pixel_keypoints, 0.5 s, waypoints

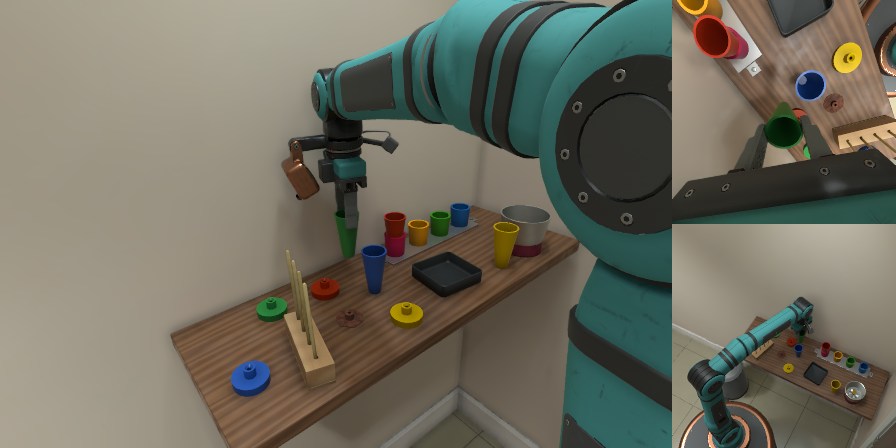R 21 -15 762, 6 90 43, 27 40 -88, 45. Base. Camera 458, -6 -90 -42

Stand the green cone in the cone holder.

R545319523538408516553420526 B500500500
